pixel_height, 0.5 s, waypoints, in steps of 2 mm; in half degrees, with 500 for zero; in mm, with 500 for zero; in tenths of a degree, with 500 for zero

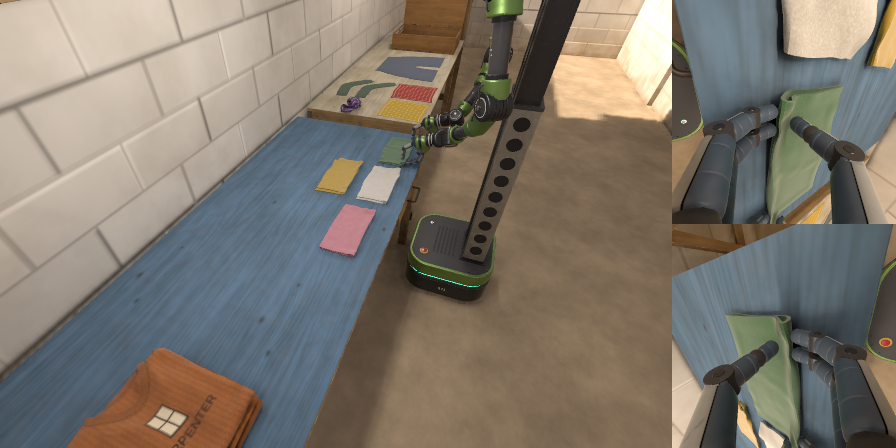R 413 894 1683, -52 83 21, 77 56 -31, 13, tips 0 -14 145, 12 16 146, -12 16 146. L 329 894 1478, -52 83 20, -77 -56 31, 13, tips 0 15 145, 12 -15 147, -12 -16 146. Base. Camera 1725, -1 67 75, 100 2 0

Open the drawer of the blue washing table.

R416137420500500500523t500486500i500510500m500511500 L406157420499500498524t500512500i500488500m500490500 B500500500
